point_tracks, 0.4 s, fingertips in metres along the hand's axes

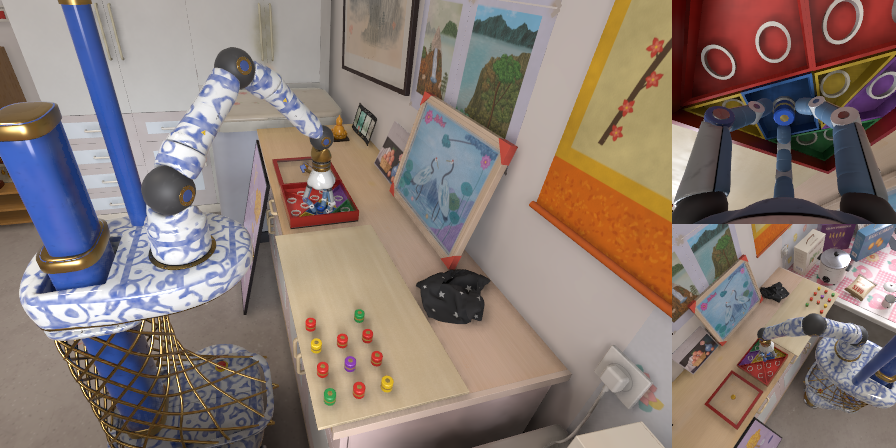R -51 -55 1301, -3 82 57, 97 -12 22, 31, tips 0 -23 146, 20 12 147, -21 12 147. Base. Camera 723, 4 -82 -56
0: (320.3, 175.4, 1.233)
1: (312.7, 207.6, 1.296)
2: (327.3, 206.0, 1.307)
3 thumb: (0.000, -0.023, 0.146)
4 index: (0.020, 0.012, 0.147)
5 middle: (-0.021, 0.012, 0.147)
base: (0.000, 0.000, 0.000)

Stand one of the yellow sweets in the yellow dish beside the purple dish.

0: (320.4, 167.5, 1.216)
1: (312.6, 200.6, 1.278)
2: (327.6, 199.0, 1.290)
4 index: (0.020, 0.011, 0.147)
